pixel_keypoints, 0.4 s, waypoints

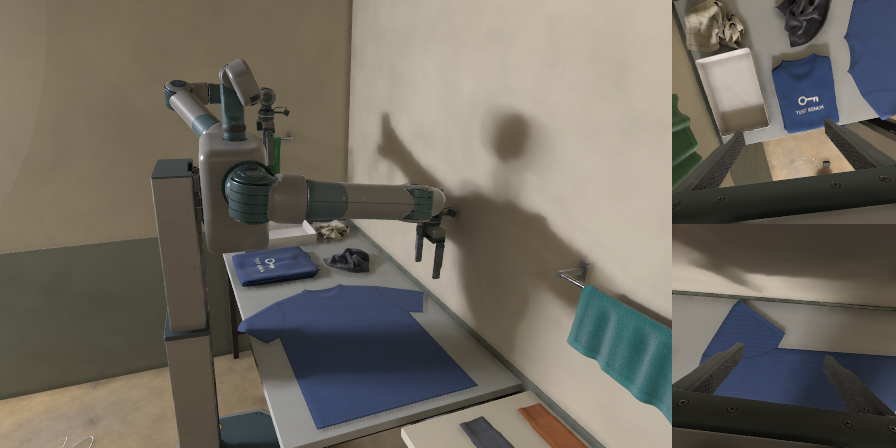R 328 154 1586, -2 93 36, 28 35 -90, 128. L -293 -282 1896, -2 93 36, 28 35 -90, 128. Base. Camera 900, 2 -93 -36

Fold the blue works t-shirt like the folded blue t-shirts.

R593518494581551494600578494 L433364502436412502430401502
